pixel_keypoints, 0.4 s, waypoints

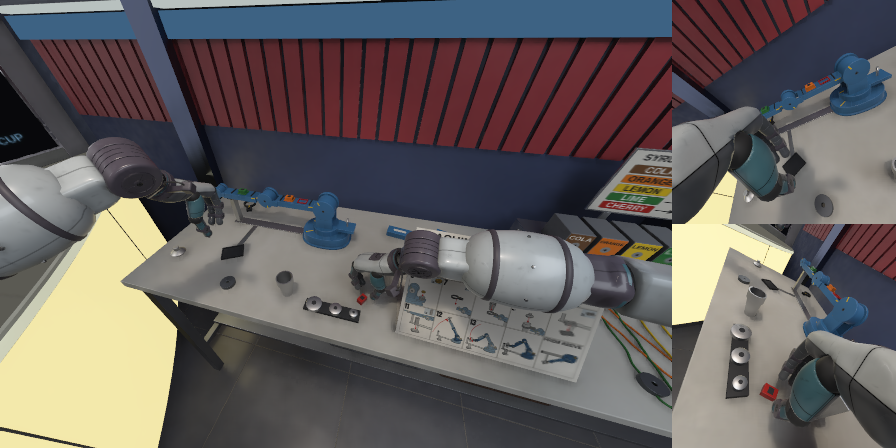R 91 197 678, 0 78 62, -69 -45 57, 34, tips 21 31 153, 29 85 155, 6 85 155. L -350 2 632, 0 78 62, -5 62 -78, 30, tips 21 -32 153, 30 -83 155, 5 -83 155. Base. Head 3 39. Camera 1479, 0 -78 -63

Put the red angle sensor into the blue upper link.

R528569516533616511517598517t500500500 L359444500372506505379493495t500500500 B500500500
